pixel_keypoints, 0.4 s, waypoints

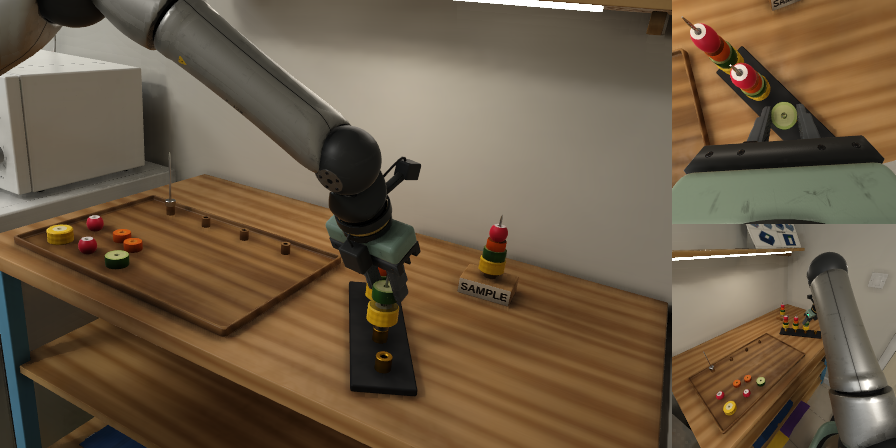R 70 84 789, 26 70 67, 74 30 -60, 35. Base. Camera 454, 8 -93 -36

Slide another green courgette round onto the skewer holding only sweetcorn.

R529512506543597492555604519 B500500500
